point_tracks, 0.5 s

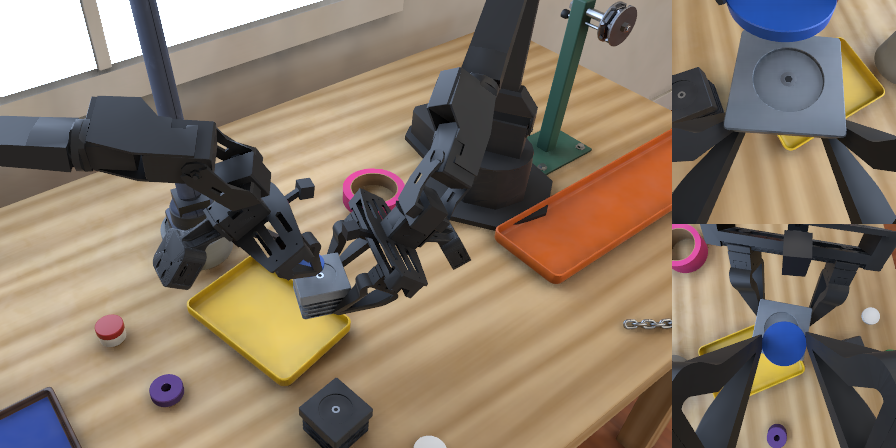R -36 39 749, 42 51 75, 48 58 -66, 37. L 1 80 810, -60 69 40, -28 -66 70, 55. Camera 699, 1 -74 -67
0: (247.0, 200.8, 0.658)
1: (291.5, 243.0, 0.767)
2: (314.6, 274.2, 0.730)
10: (399.8, 221.1, 0.762)
11: (327.3, 267.5, 0.837)
12: (345.1, 313.0, 0.784)

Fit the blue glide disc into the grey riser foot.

0: (261.2, 212.4, 0.677)
1: (304.7, 252.4, 0.784)
2: (323.5, 278.3, 0.754)
10: (399.8, 221.1, 0.762)
11: (328.3, 270.3, 0.833)
12: (343.8, 309.8, 0.787)
